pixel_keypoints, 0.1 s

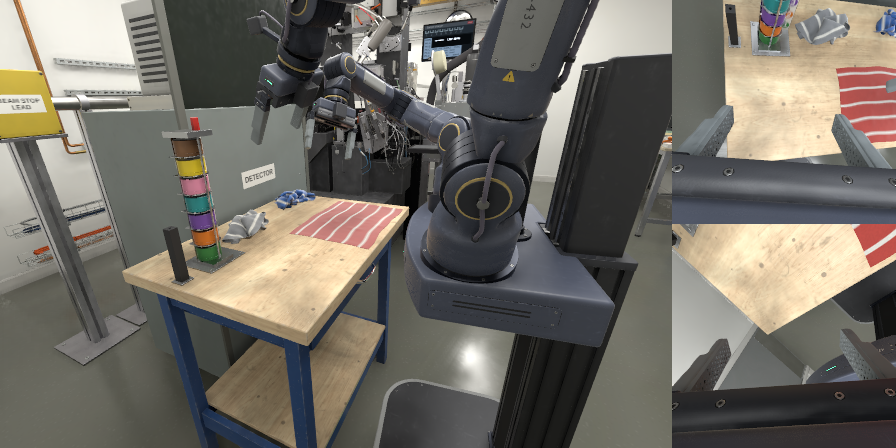R -19 -200 830, -13 99 -4, 87 13 47, 110. L -111 -183 593, -37 60 71, 56 -47 68, 99. Base. Camera 1247, -3 -93 -37

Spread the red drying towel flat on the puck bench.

R502321490478382497518393512 L471256457475349460435373434
